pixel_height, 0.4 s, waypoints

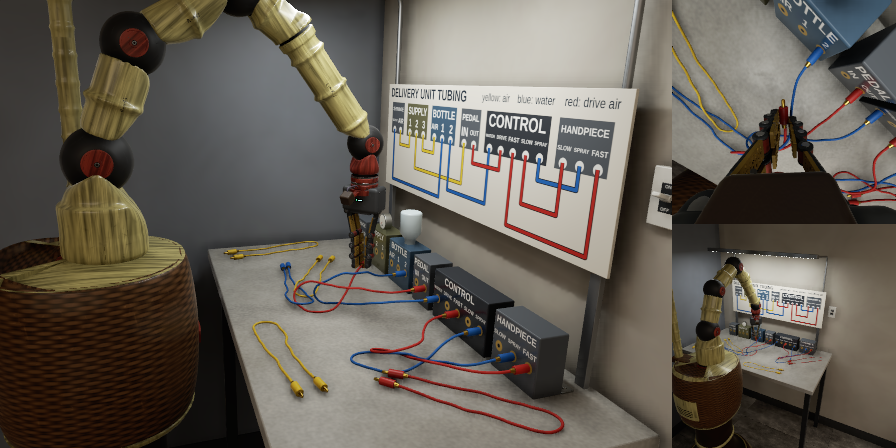R 71 407 1210, 1 100 1, 88 0 -48, 13. Base. Camera 516, 0 26 97, 100 -2 0

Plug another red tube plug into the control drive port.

R393271117500557500487
